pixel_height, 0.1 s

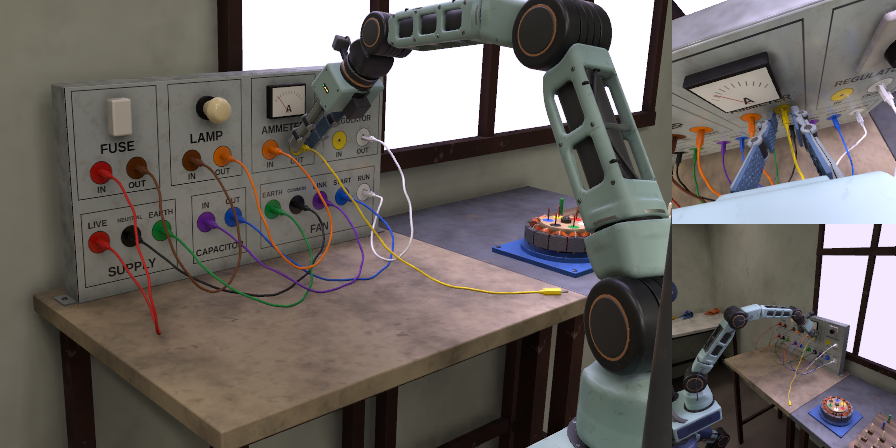R -48 282 1523, -47 70 55, 76 0 65, 27. Base. Camera 504, 1 28 96, 100 -2 0

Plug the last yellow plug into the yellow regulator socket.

R307137224 B500500500
